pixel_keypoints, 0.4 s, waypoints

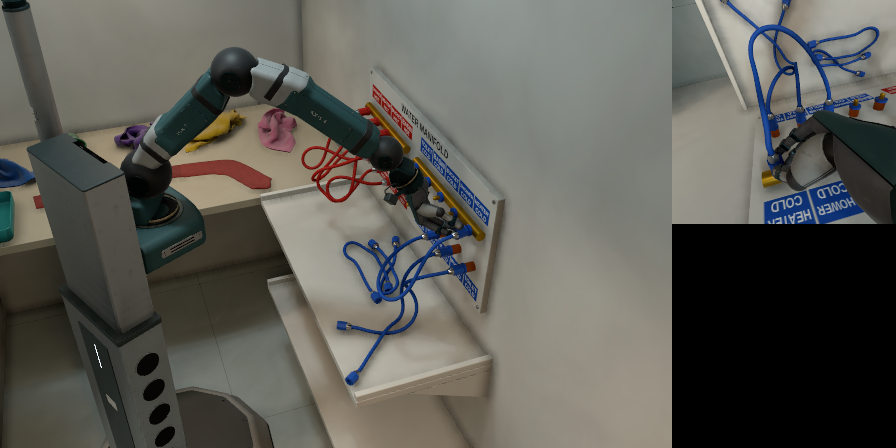R 266 13 1553, 85 50 -18, -6 42 90, 6, tips 10 35 122, 20 64 128, 4 49 113. Base. Camera 2046, 0 -81 -59

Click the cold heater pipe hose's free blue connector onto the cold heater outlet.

R570471498617510500616515496t502501500i500498500m500500500 B500500499
